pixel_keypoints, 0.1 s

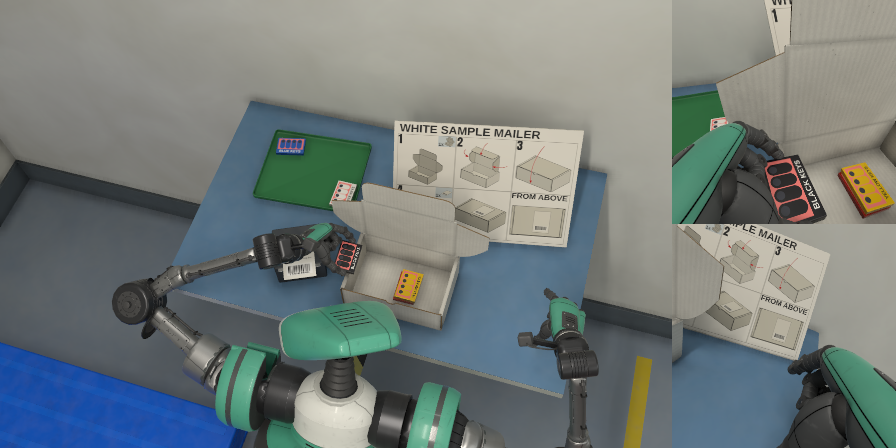R 441 200 1709, -15 19 97, 30 -93 23, 72, tips 15 -12 123, 15 106 124, 6 44 74, -10 40 66, -21 39 60. L 23 72 1827, 65 53 54, -30 84 -46, 48, tips 18 -4 124, 15 -89 125, 6 -45 63, -10 -43 56, -22 -42 51. Base. Camera 1716, -10 -51 -85

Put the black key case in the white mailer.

R727630500698666500708609500t500500500i500500500m500500500r500500500l500499500 L498517498527573500535544496t500490500i501509500m500500500r500500500l500500500 B500500500
